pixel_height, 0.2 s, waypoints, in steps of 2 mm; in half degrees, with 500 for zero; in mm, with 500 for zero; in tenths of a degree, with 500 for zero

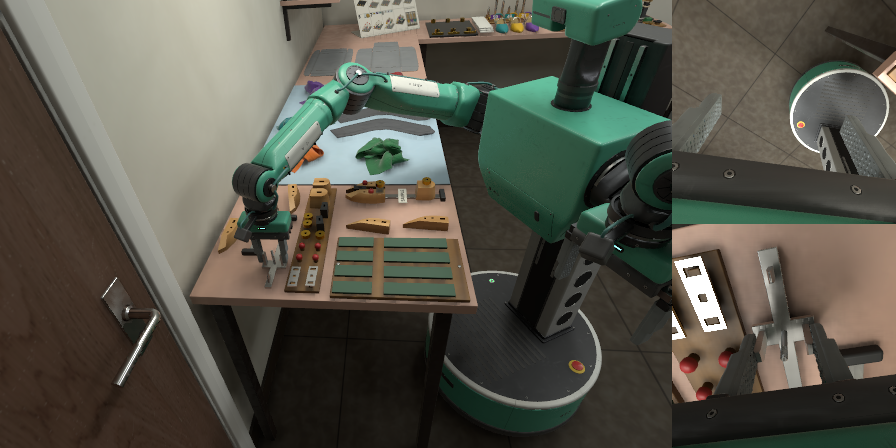R -195 637 678, 0 100 -1, -100 0 10, 47. L 324 434 345, 0 100 0, -37 0 93, 110. Base. Camera 1492, -4 63 78, 100 7 0

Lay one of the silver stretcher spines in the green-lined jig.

R270239454501500499490 L599299529500500500500 B501500500
